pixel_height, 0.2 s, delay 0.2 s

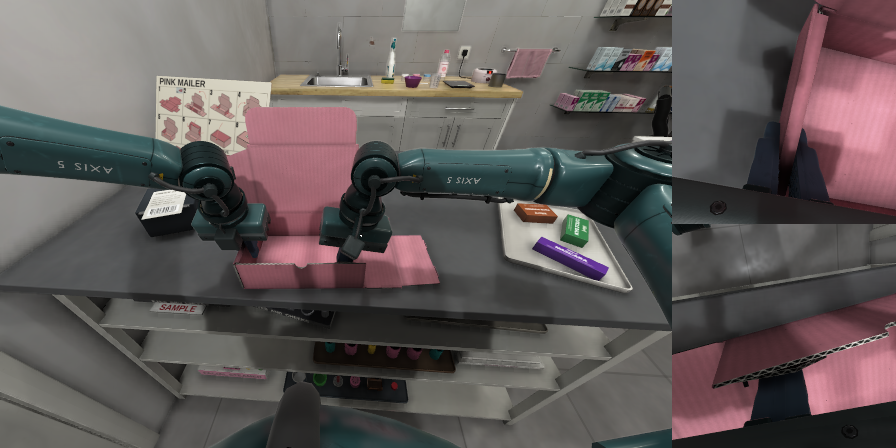R 11 357 310, -21 98 0, -98 -21 -2, 0. L -174 352 349, 0 97 25, 100 0 1, 9. Camera 393, 0 63 78, 100 0 0

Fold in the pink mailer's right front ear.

R345250071500500501500 L249250041500499500491
